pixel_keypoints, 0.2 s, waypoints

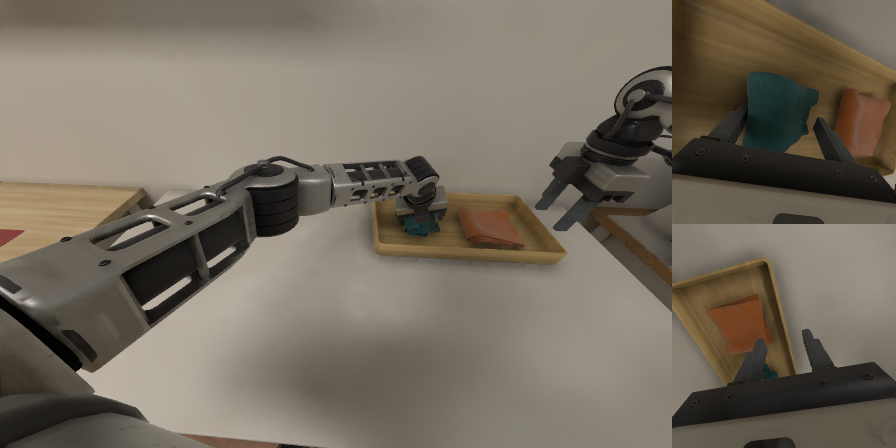R 423 -19 436, 0 72 70, -7 69 -72, 50. L 232 -15 614, 36 36 86, 93 -14 -32, 88. Base. Camera 450, 0 -72 -69

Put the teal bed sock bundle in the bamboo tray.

R766399501 L581460501606486499561495503 B500500500
